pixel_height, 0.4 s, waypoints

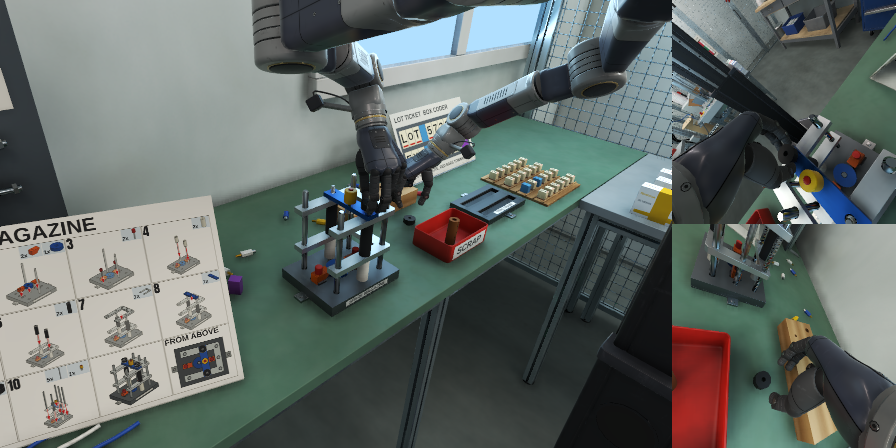R 219 546 1033, 0 100 0, -99 0 -16, 43, tips 15 18 124, 24 76 126, 6 76 125, -10 40 66, -21 39 60. L 84 405 751, 0 100 0, -34 0 94, 23, tips 14 -27 124, 24 -66 125, 6 -65 125, -10 -43 56, -22 -42 51. Base. Camera 608, 3 52 86, 100 -5 0

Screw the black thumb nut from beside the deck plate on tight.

R409200061500500500499t500500500m500500500r500500500l501501499 L368203202500439500509t500505500i500495500m500496500r501501501l500500501 B500500500
